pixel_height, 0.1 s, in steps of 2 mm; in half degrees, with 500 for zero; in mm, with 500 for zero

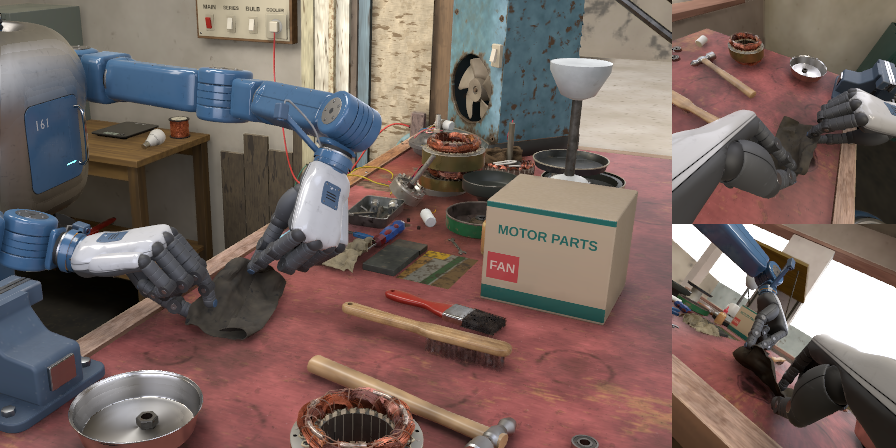R -212 541 1125, 65 75 -5, 74 -65 -14, 3, tips 22 49 177, 22 84 178, 9 62 105, -14 57 94, -30 55 85. L -120 509 1206, -63 76 16, -21 -36 91, 0, tips 22 -53 177, 32 -70 178, 9 -64 89, -14 -61 79, -31 -59 72. Camera 1452, 0 34 94, 100 0 0

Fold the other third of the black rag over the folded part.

R197304455500500500497t499504500i500496500m499500500r500500500l500500500 L260263472500500500500t502477492i496519492m500500500r500500499l501500500
